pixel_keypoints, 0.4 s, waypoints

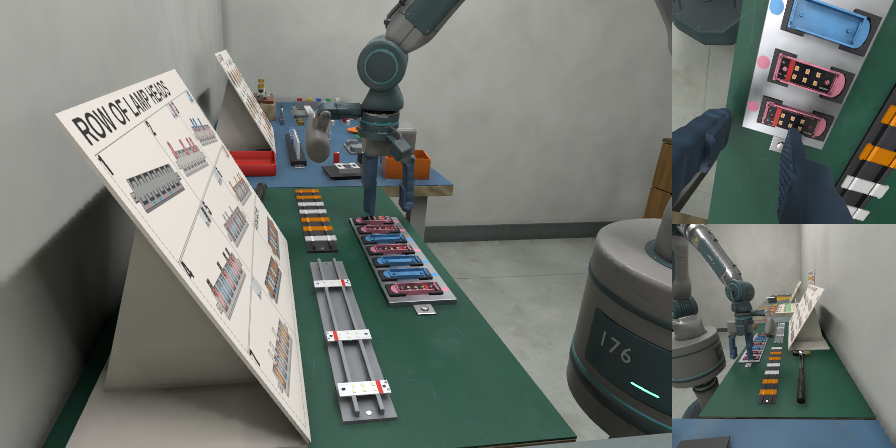R 67 -32 878, -3 88 48, -99 4 -13, 49. Base. Camera 310, 2 -94 -35

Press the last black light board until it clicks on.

R541368496553466492515466491 B500500500
